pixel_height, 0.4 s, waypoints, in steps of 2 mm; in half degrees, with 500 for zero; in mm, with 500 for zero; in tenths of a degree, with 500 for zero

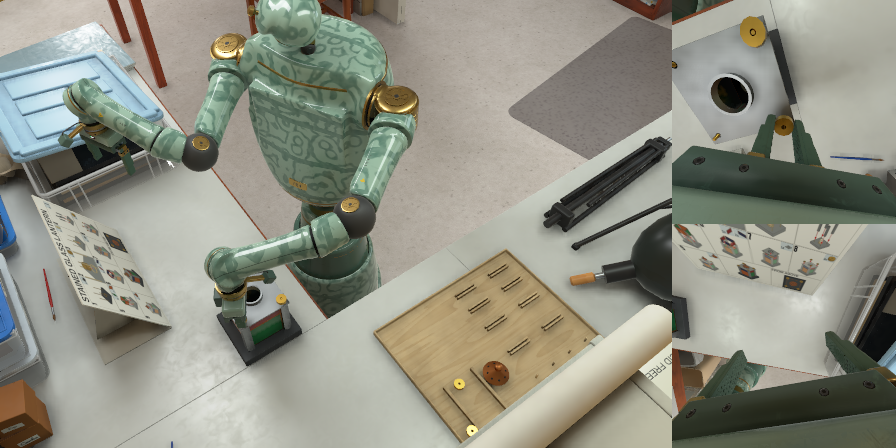R -611 1021 1064, 0 100 0, -87 0 50, 110. L -256 1170 680, 0 100 0, 8 0 -100, 25. Base. Camera 2142, -2 77 64, 100 2 0

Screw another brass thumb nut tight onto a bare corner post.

R113161561 L241318483500500500475 B500500500
